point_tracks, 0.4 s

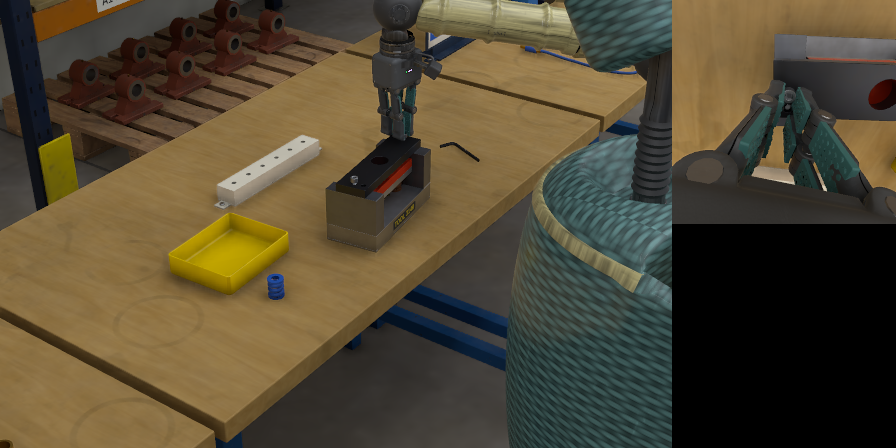R 113 -182 2075, 3 86 51, -70 38 -61, 11. Base. Camera 1051, -3 -86 -51
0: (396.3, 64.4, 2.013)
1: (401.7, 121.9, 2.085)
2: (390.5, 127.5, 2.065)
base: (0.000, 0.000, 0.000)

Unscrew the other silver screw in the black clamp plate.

0: (395.0, 65.0, 2.004)
1: (395.3, 122.3, 2.077)
2: (394.6, 128.9, 2.054)
